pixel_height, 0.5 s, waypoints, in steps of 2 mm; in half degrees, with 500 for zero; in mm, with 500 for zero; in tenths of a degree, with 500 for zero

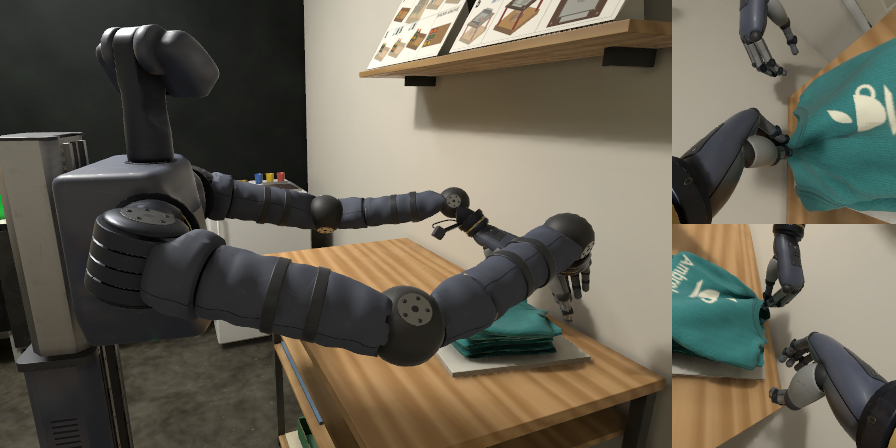R 425 357 740, 33 94 8, 28 -18 94, 42, tips 15 18 125, 21 75 126, 4 76 125, -13 75 121, -28 78 109. L 397 387 923, 33 94 7, -63 16 76, 0, tips 15 -45 125, 22 -55 127, 5 -44 124, -13 -47 122, -28 -49 109. Base. Camera 1300, 0 26 97, 100 1 0

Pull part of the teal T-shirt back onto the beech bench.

R538297457507537517501t500500500i500500500m500500500r500500500l500500500 L508281455467454503500t506459476i497527487m500508495r500500500l500500500 B500500500
